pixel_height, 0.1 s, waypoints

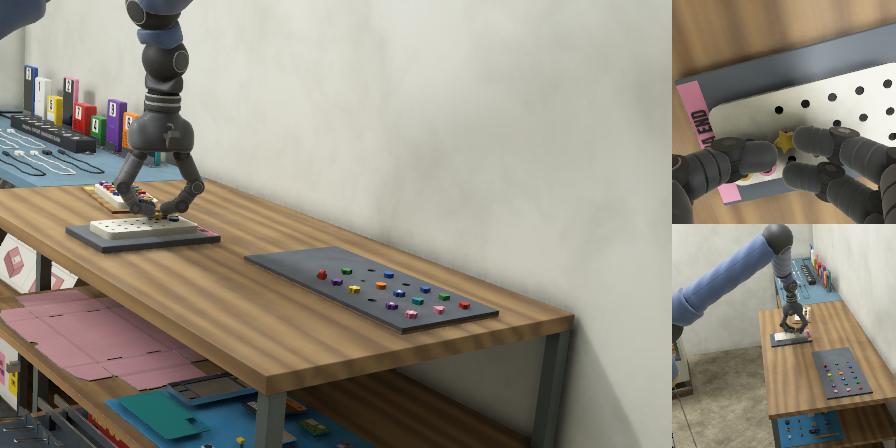R -272 389 1668, -1 100 1, -93 0 -36, 7, tips 0 -16 159, 15 16 160, -15 10 159. Base. Camera 429, 2 22 97, 100 -9 0

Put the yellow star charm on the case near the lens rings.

R156214038500498500497t500501499i500497499m500500500 B500500500
